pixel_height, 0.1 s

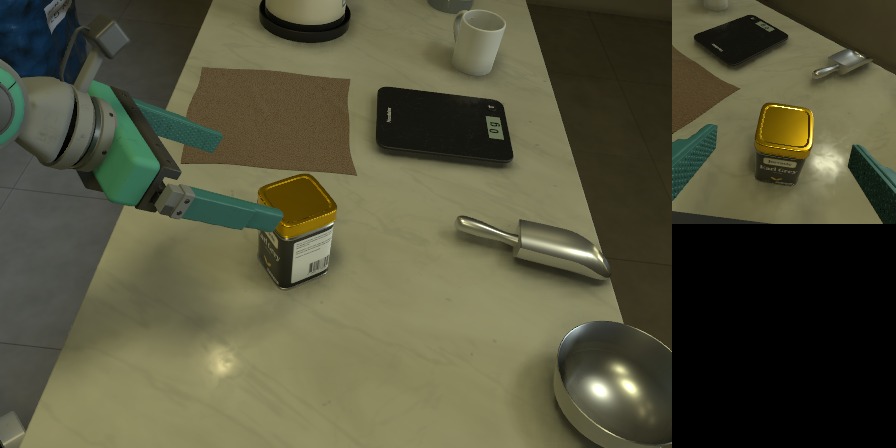R -61 459 510, 67 60 43, 54 0 -84, 128. Camera 636, 7 71 70, 100 -10 0

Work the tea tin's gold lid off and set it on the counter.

R246196143505501491500
